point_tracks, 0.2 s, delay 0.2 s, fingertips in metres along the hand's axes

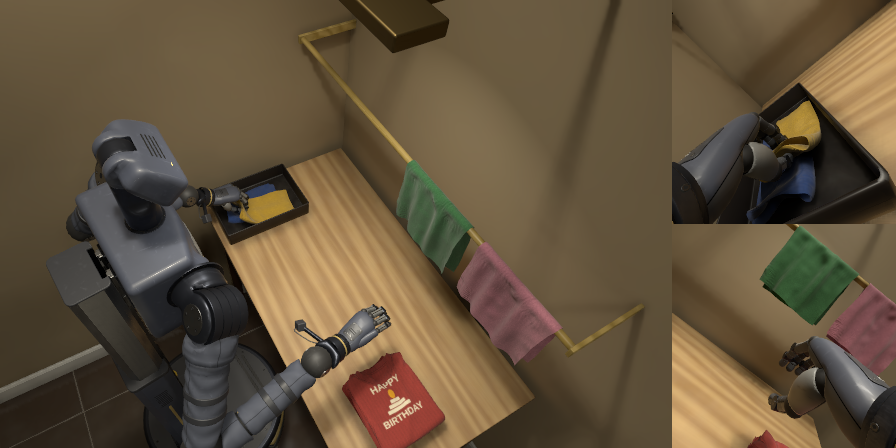R 95 262 1334, 45 12 88, 61 -77 -20, 45, tips 15 17 124, 21 77 125, 4 77 126, -13 77 122, -28 80 110. L -334 -52 1757, 26 43 86, -84 55 -2, 1, tips 16 -42 122, 21 -58 125, 4 -57 124, -13 -54 122, -28 -55 109. Base. Camera 2248, 4 -59 -81
0: (351.5, 322.8, 1.228)
1: (362.8, 329.2, 1.341)
2: (377.9, 311.6, 1.327)
3 thumb: (0.015, 0.017, 0.124)
4 index: (0.021, 0.077, 0.125)
5 middle: (0.004, 0.077, 0.126)
6 ring: (-0.013, 0.077, 0.122)
7 little: (-0.028, 0.080, 0.110)
10: (225.4, 191.9, 1.653)
11: (238.2, 209.9, 1.756)
12: (243.1, 206.8, 1.757)
13 thumb: (0.016, -0.042, 0.122)
14 index: (0.021, -0.058, 0.125)
15 middle: (0.004, -0.057, 0.124)
16 ring: (-0.013, -0.054, 0.122)
17 little: (-0.028, -0.055, 0.109)
base: (0.000, 0.000, 0.000)

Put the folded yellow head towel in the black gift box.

0: (351.6, 323.1, 1.228)
1: (362.8, 329.4, 1.341)
2: (378.0, 311.8, 1.328)
6 ring: (-0.013, 0.076, 0.122)
10: (226.4, 192.5, 1.657)
11: (236.4, 211.9, 1.759)
12: (241.3, 209.0, 1.761)
13 thumb: (0.017, -0.052, 0.118)
14 index: (0.020, -0.050, 0.122)
15 middle: (0.004, -0.054, 0.123)
16 ring: (-0.013, -0.053, 0.122)
